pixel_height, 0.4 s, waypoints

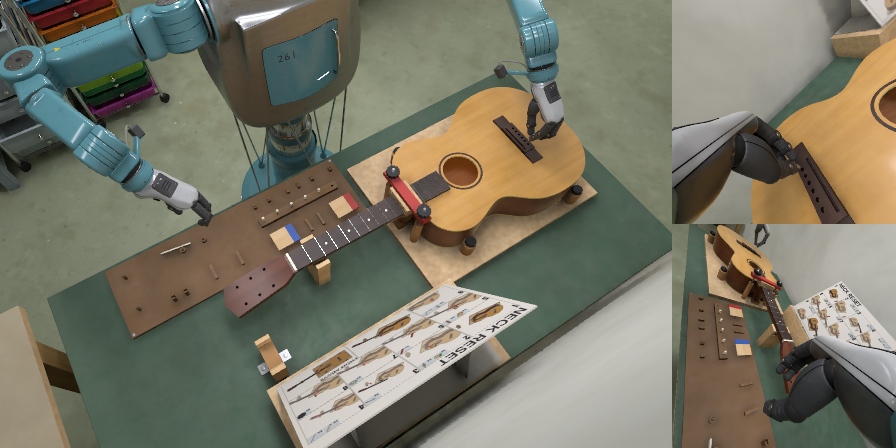R -298 886 466, 0 100 0, 95 0 -32, 41, tips 15 19 125, 24 74 126, 6 74 125. L 475 929 708, 1 100 -2, -52 2 85, 0, tips 15 -40 124, 24 -53 126, 6 -52 126. Base. Camera 1089, 0 89 45, 100 0 0

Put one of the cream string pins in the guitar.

R190213204t500500500m500500499 L532133155496500496500t500495498i499503499m500502499 B500500500
